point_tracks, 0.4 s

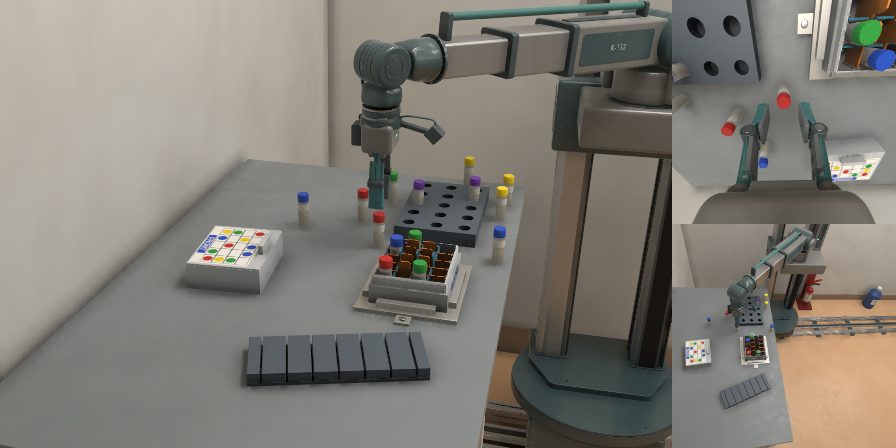R 74 -49 1402, 0 91 42, -27 40 -88, 36. Base. Camera 635, 0 -91 -41
0: (379.7, 127.2, 1.352)
1: (382.0, 188.3, 1.427)
2: (374.8, 200.5, 1.378)
base: (0.000, 0.000, 0.000)

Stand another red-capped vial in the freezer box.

0: (379.4, 139.2, 1.361)
1: (381.6, 199.3, 1.436)
2: (374.4, 211.8, 1.386)
